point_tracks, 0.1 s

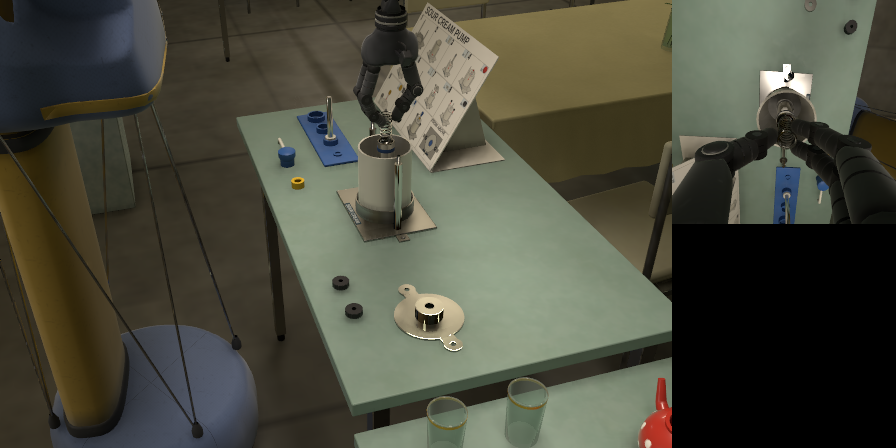R 104 -222 1509, 1 84 55, -96 16 -22, 15, tips 0 -19 176, 15 18 178, -15 19 178. Base. Camera 876, -3 -83 -55
0: (388.8, 54.7, 1.443)
1: (395.2, 111.0, 1.513)
2: (378.7, 113.1, 1.505)
3: (0.000, -0.019, 0.176)
4: (0.015, 0.018, 0.178)
5: (-0.015, 0.019, 0.178)
base: (0.000, 0.000, 0.000)

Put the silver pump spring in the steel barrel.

0: (389.2, 57.4, 1.446)
1: (392.1, 113.9, 1.514)
2: (382.5, 115.2, 1.509)
3: (0.000, -0.013, 0.174)
4: (0.015, 0.014, 0.176)
5: (-0.015, 0.014, 0.177)
